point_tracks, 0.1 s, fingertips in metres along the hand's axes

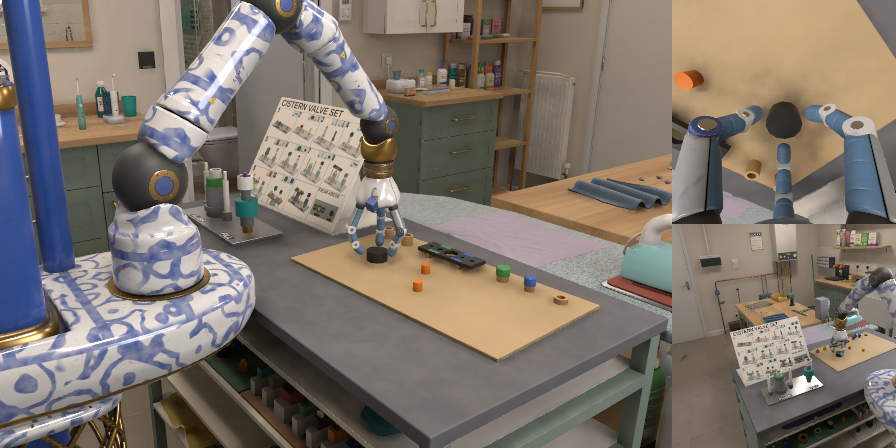R 85 44 1327, 1 95 33, -75 -21 62, 55, tips 0 -36 147, 31 18 147, -31 18 147. Base. Camera 503, 0 -95 -32
0: (377.1, 188.2, 1.288)
1: (391.1, 248.7, 1.304)
2: (362.0, 240.3, 1.350)
3 thumb: (0.000, -0.036, 0.147)
4 index: (0.031, 0.018, 0.147)
5 middle: (-0.031, 0.018, 0.147)
base: (0.000, 0.000, 0.000)

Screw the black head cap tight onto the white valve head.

0: (376.9, 194.6, 1.292)
1: (389.0, 254.2, 1.311)
2: (363.6, 246.7, 1.352)
3 thumb: (0.000, -0.030, 0.147)
4 index: (0.026, 0.015, 0.147)
5 middle: (-0.026, 0.015, 0.147)
